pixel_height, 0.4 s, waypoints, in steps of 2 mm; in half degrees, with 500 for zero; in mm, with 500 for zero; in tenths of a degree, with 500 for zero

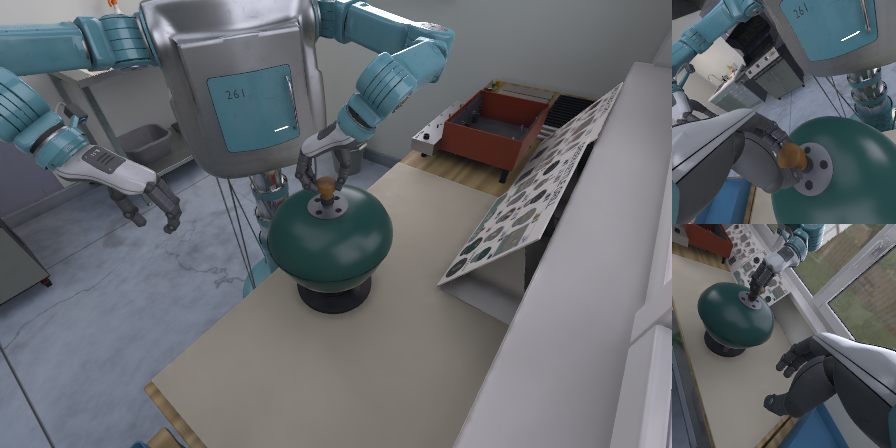R -308 350 396, 0 100 1, 98 0 -17, 39, tips 15 20 125, 24 73 125, 6 74 125. L -39 390 528, 0 100 -1, 99 0 -15, 30, tips 16 -24 124, 24 -71 126, 5 -67 125. Base. Camera 1492, -4 68 73, 100 5 0

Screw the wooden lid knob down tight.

R154220571499500500499t500501500i500500500m500500500 L326184550500537499473t497478494i498518495m501509497 B500500500
